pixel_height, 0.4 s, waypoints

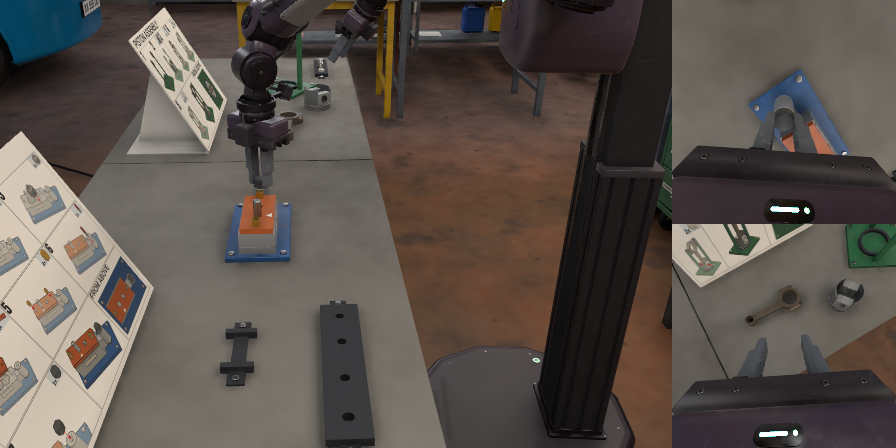R 6 376 1621, -50 84 22, 40 0 92, 45. L -140 498 1147, 0 100 0, 80 -1 -59, 22. Base. Camera 576, 0 46 89, 100 0 0

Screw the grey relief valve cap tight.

R337053200500500500500 L259177079500500500511 B500500500
